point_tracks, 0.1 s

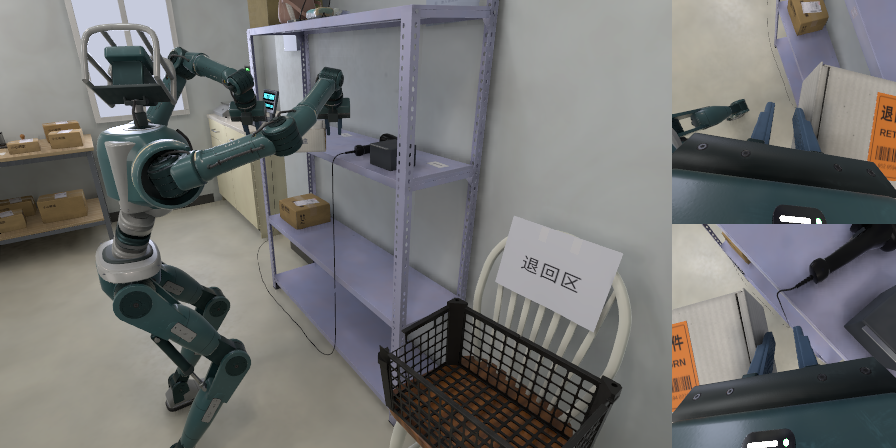R -7 -319 1404, 4 56 83, 100 -4 -2, 27. L -281 -310 1400, 1 55 84, 100 -2 0, 27. Base. Camera 1406, -3 -92 -40
0: (331.5, 101.5, 1.304)
1: (326.1, 130.0, 1.404)
2: (339.8, 129.5, 1.403)
10: (245.6, 104.3, 1.299)
11: (259.4, 131.9, 1.400)
12: (245.7, 132.2, 1.400)
base: (0.000, 0.000, 0.000)

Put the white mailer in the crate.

0: (329.9, 101.0, 1.305)
1: (323.9, 129.5, 1.405)
2: (338.6, 128.9, 1.405)
10: (246.6, 103.8, 1.299)
11: (261.0, 131.4, 1.399)
12: (246.3, 131.9, 1.399)
base: (-0.022, -0.036, -0.002)
